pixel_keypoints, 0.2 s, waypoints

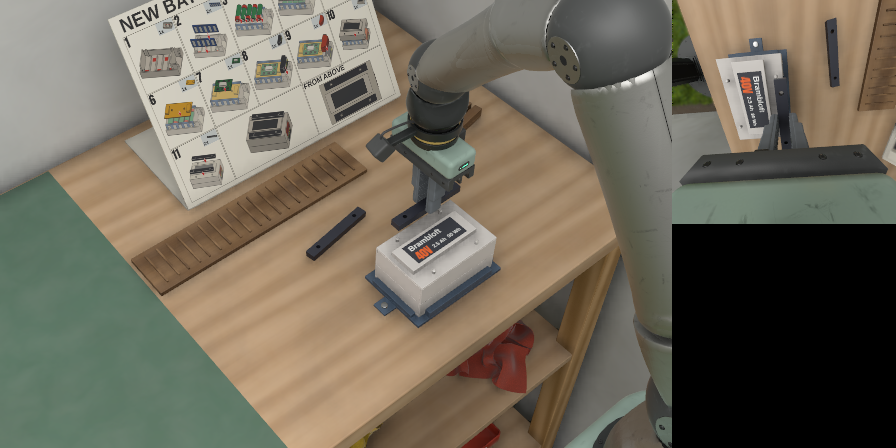R 124 -35 1298, 0 66 75, -64 -58 51, 15. Base. Camera 1065, 0 -66 -75

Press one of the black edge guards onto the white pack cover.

R590382495588483498579471492
